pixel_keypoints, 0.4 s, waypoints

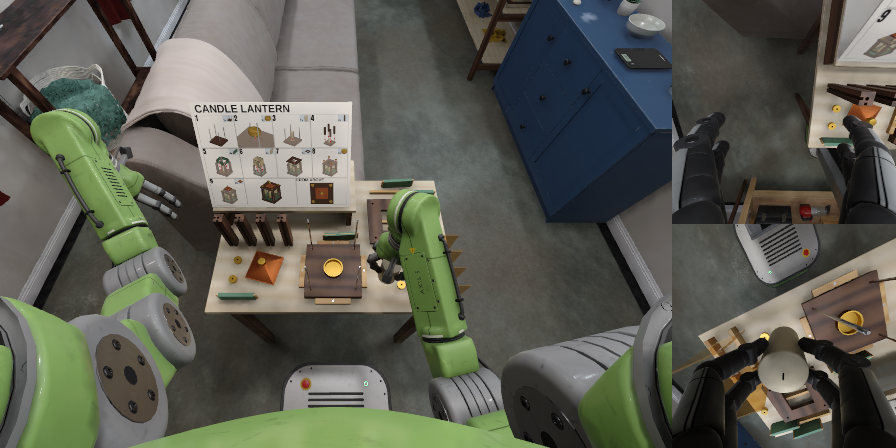R 136 107 741, 0 49 87, -92 -34 20, 31, tips 19 -24 146, 18 23 146, -18 23 146, -18 -23 146. L -480 -35 749, 0 50 86, 100 0 0, 126, tips 18 74 147, 18 -74 147, -18 -74 147, -18 74 147. Base. Camera 1677, 0 -50 -87

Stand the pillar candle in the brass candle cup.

R549489386549533405534527399t500510497i500485495m500486496r500515495 L280433500339477500282478500 B500500500
